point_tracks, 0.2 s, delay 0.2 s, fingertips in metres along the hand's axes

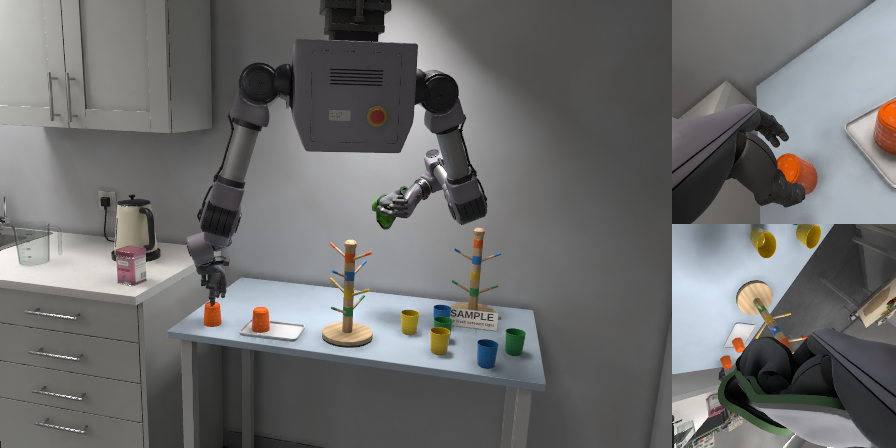R 150 -49 1961, -99 9 10, 1 78 -62, 4, tips 15 31 124, 21 50 126, 5 49 126, -12 43 55, -28 41 51. L -389 240 1954, -1 98 19, -12 19 -98, 64, tips 15 -7 124, 24 -86 125, 5 -86 125, -11 -40 66, -27 -37 59. Base. Camera 1568, 3 -98 -22
0: (417.7, 204.8, 1.949)
1: (380.6, 205.3, 1.969)
2: (381.0, 210.9, 1.954)
3 thumb: (0.015, 0.031, 0.124)
4 index: (0.021, 0.050, 0.126)
5 middle: (0.005, 0.049, 0.126)
6 ring: (-0.012, 0.043, 0.055)
7 little: (-0.028, 0.041, 0.051)
10: (214.8, 260.9, 1.931)
11: (211.6, 300.6, 1.913)
12: (219.6, 292.7, 1.995)
13 thumb: (0.015, -0.007, 0.124)
14 index: (0.024, -0.086, 0.125)
15 middle: (0.005, -0.086, 0.125)
16 ring: (-0.011, -0.040, 0.066)
17 little: (-0.027, -0.037, 0.059)
base: (0.000, 0.000, 0.000)

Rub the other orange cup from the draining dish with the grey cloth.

0: (417.8, 204.7, 1.949)
1: (380.7, 205.7, 1.967)
2: (381.1, 210.4, 1.955)
3 thumb: (0.016, 0.042, 0.121)
4 index: (0.020, 0.042, 0.123)
5 middle: (0.005, 0.041, 0.122)
6 ring: (-0.012, 0.044, 0.055)
7 little: (-0.028, 0.040, 0.051)
10: (241.7, 255.6, 1.906)
11: (235.0, 295.4, 1.884)
12: (246.7, 289.2, 1.964)
13 thumb: (0.016, -0.007, 0.124)
17 little: (-0.027, -0.038, 0.059)
